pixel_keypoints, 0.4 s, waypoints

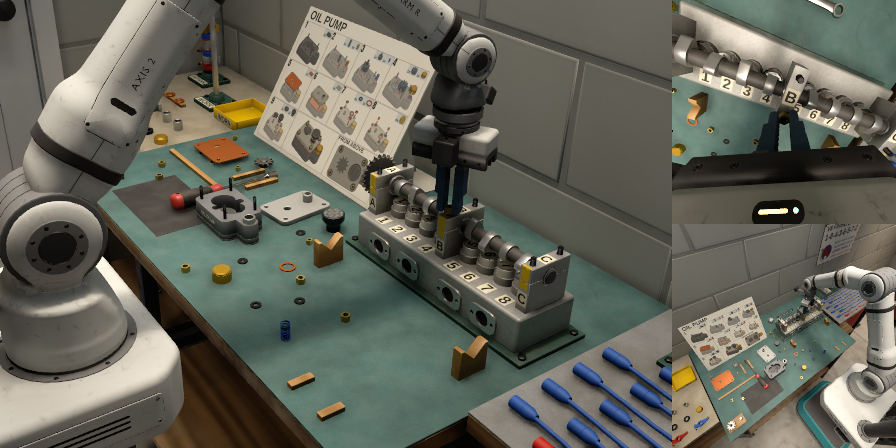R 166 -30 1207, -1 88 48, 87 25 -43, 12. Base. Camera 709, 1 -88 -48

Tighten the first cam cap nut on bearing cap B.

R619354500597462503627474497 B500500500
